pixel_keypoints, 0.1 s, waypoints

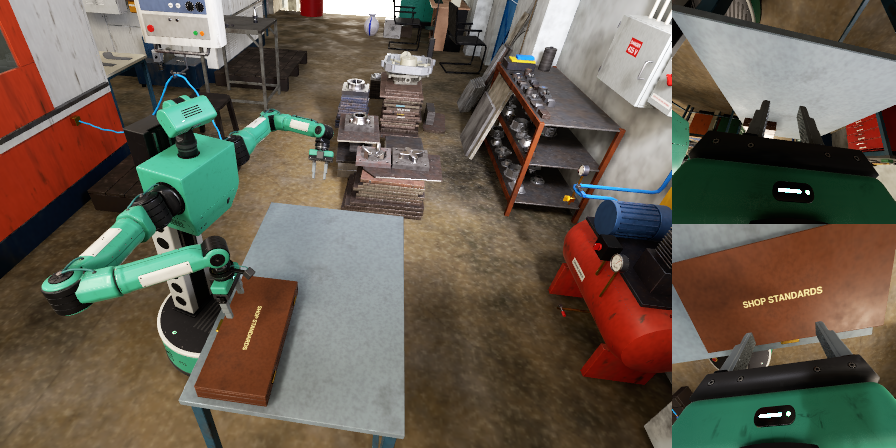R -315 243 1204, 11 79 60, -13 61 -78, 90. L -80 -223 1815, -11 99 4, 99 11 -8, 41. Base. Camera 1899, 4 -79 -62

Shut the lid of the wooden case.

done
